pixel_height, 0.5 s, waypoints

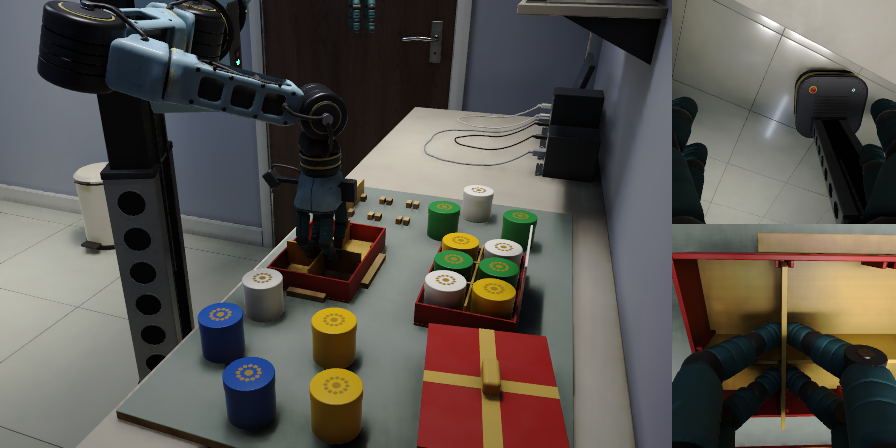R -20 420 786, 2 100 3, 33 -3 95, 0, tips 19 -7 130, 19 6 131, -19 6 130, -19 -7 130. L 65 169 1544, 0 100 0, 7 0 -100, 112, tips 19 66 131, 19 -66 131, -19 -66 131, -19 66 131. Base. Camera 475, 0 43 90, 100 0 0

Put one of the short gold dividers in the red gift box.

R323253048500500500500t500515492i500475485m500476486r500522487 L360023306500500500500 B500500500
